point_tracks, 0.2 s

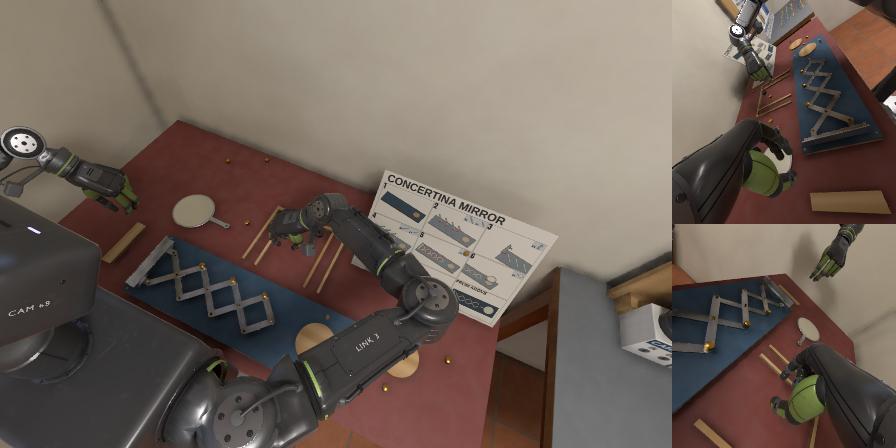R -136 57 851, -9 54 84, -97 -25 5, 16, tips 15 25 124, 15 68 126, 6 44 74, -10 40 66, -22 39 60. L -550 -40 799, -5 54 84, -100 -9 -1, 22, tips 15 -29 124, 24 -65 125, 6 -66 125, -10 -40 66, -22 -39 60. Base. Camera 838, 6 -54 -84
0: (283.1, 219.7, 0.750)
1: (291.3, 245.4, 0.850)
2: (278.8, 242.2, 0.852)
3: (0.015, 0.025, 0.124)
4: (0.015, 0.068, 0.126)
5: (0.006, 0.044, 0.074)
6: (-0.010, 0.040, 0.066)
7: (-0.022, 0.039, 0.060)
10: (92.4, 176.1, 0.698)
11: (112.4, 206.6, 0.799)
12: (128.6, 208.0, 0.799)
13: (0.015, -0.029, 0.124)
14: (0.024, -0.065, 0.125)
15: (0.006, -0.066, 0.125)
16: (-0.010, -0.040, 0.066)
17: (-0.022, -0.039, 0.060)
base: (0.000, 0.000, 0.000)

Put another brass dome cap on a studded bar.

0: (289.5, 205.6, 0.784)
1: (297.1, 231.7, 0.884)
2: (284.9, 229.4, 0.884)
4: (0.015, 0.069, 0.125)
7: (-0.021, 0.039, 0.060)
10: (92.1, 176.1, 0.698)
11: (112.2, 206.7, 0.799)
12: (128.4, 208.1, 0.799)
13: (0.015, -0.028, 0.124)
17: (-0.021, -0.039, 0.060)
